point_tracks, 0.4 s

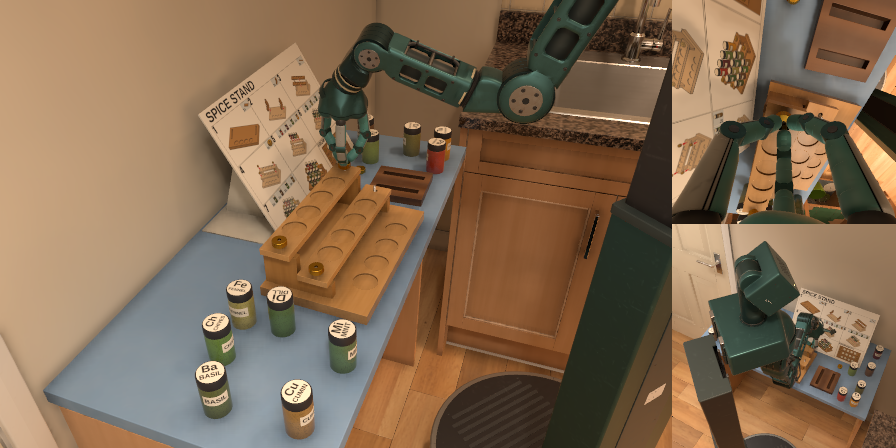R 17 -137 1152, 3 82 57, 79 34 -52, 9, tips 0 -12 152, 11 6 152, -11 7 152. Base. Camera 680, -3 -82 -57
0: (342.2, 98.5, 1.083)
1: (337.7, 152.9, 1.159)
2: (349.1, 156.8, 1.144)
3: (0.000, -0.012, 0.152)
4: (0.011, 0.006, 0.152)
5: (-0.011, 0.007, 0.152)
base: (0.000, 0.000, 0.000)

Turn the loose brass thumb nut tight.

0: (342.3, 102.4, 1.087)
1: (343.4, 154.8, 1.168)
2: (344.0, 161.8, 1.144)
3: (0.000, -0.011, 0.152)
4: (0.012, 0.007, 0.153)
5: (-0.012, 0.007, 0.153)
